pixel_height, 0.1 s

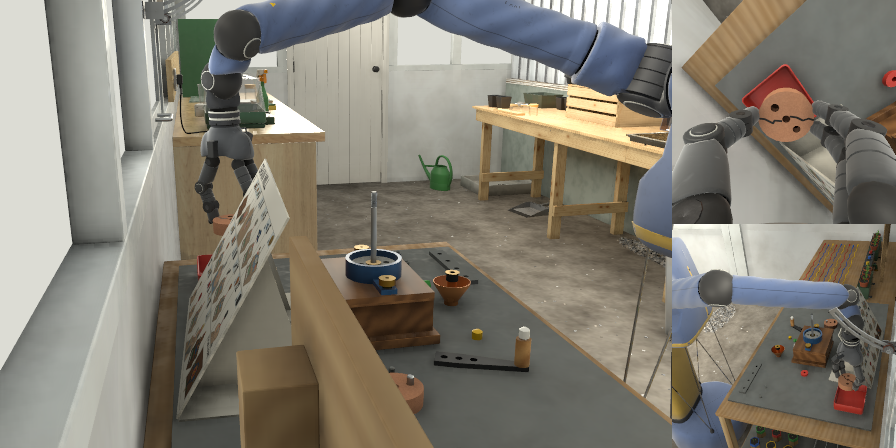R -211 337 1293, 2 100 0, 88 -2 -48, 68, tips 0 -44 181, 15 46 182, -15 47 182. Base. Camera 487, 0 27 96, 100 1 0

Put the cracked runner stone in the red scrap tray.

R222232113500508502486t500512499i500492499m500492499
